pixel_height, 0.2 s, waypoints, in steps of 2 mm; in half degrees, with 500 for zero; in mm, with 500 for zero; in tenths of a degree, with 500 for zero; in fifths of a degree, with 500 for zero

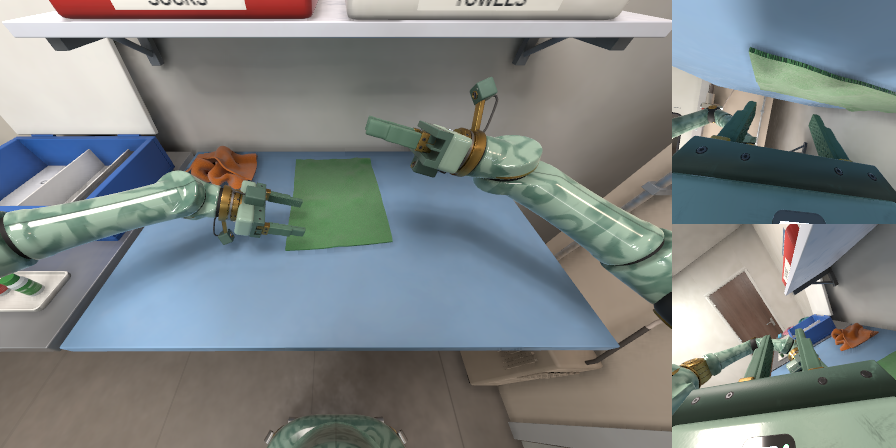R 58 163 326, -96 -21 17, 9 33 94, 32. L -84 366 330, 89 43 16, -17 -1 99, 75. Base. Head 0 50. Camera 1227, 0 77 64, 100 0 0

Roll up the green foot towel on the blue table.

R378110537471509517500 L297215431
